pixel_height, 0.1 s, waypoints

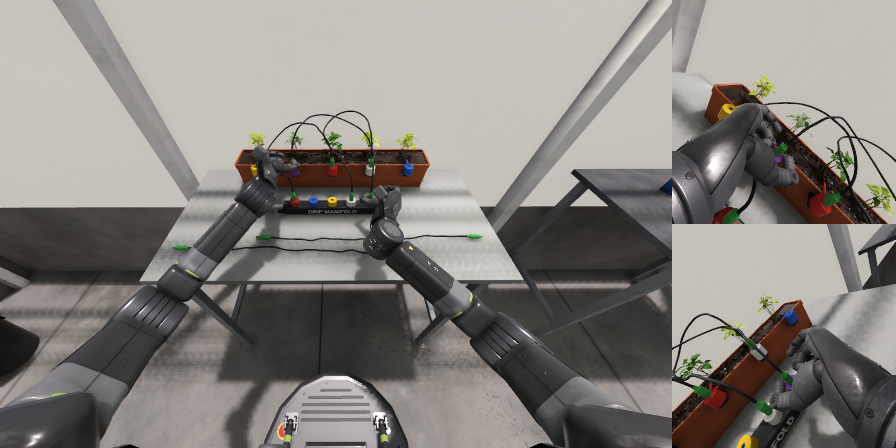R 113 443 520, -42 32 85, 89 -4 46, 25, tips 16 19 107, 16 75 107, 6 43 75, -10 40 66, -21 39 58. L -140 385 606, 64 24 73, 75 4 -66, 26, tips 17 -19 107, 16 -75 107, 6 -44 74, -10 -40 66, -21 -39 61. Base. Head 0 45. Camera 532, 0 75 66, 100 0 0

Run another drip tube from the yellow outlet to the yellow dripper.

R379185140483490479499t500500499i500500500m500500499r500500500l500500501 L279161177488510524499t500500500i500500500m500500500r500500500l500500499 B500500500 E499499
